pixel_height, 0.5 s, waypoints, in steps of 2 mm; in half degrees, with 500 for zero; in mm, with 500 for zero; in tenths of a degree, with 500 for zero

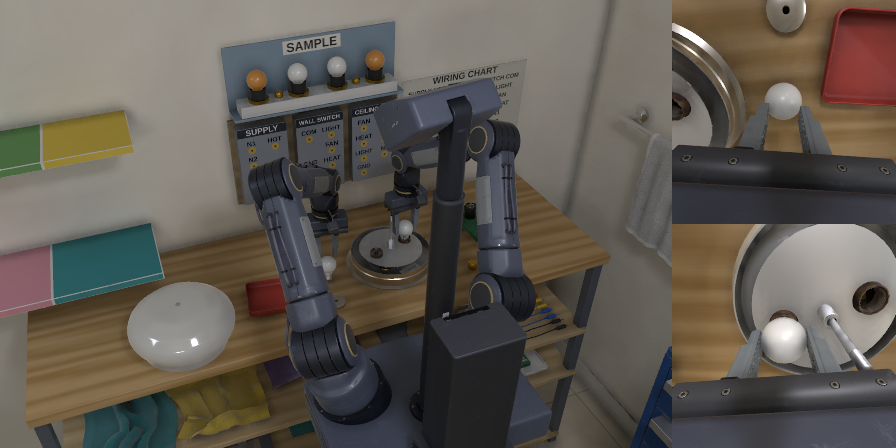R 162 1089 1493, 0 100 0, -91 0 -42, 46. L -54 1087 1385, 0 100 0, -99 0 -17, 32. Base. Camera 2042, -2 58 81, 100 3 0

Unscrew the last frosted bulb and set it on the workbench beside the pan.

R404226476499368499497 L326251477 B500500500
